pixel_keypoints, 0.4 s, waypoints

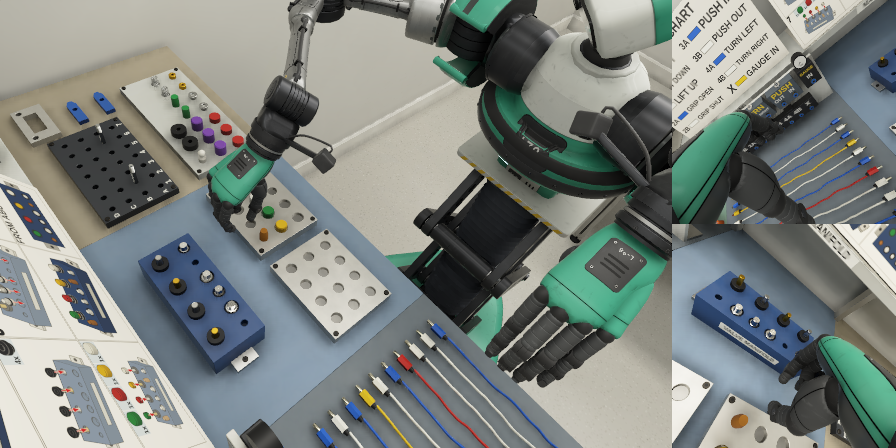R -159 -6 775, -14 58 80, -74 48 -48, 13, tips 15 27 124, 15 66 125, 6 44 74, -10 40 66, -21 39 59. L 209 103 497, -13 58 80, 74 -48 47, 96, tips 15 12 123, 21 -106 124, 4 -106 125, -13 -107 122, -28 -104 102. Base. Camera 727, 13 -58 -80

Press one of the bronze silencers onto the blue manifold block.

R427441565436499558419515557t500500500i500499500m500500501r500500499l500501500 L757556500 B500500500
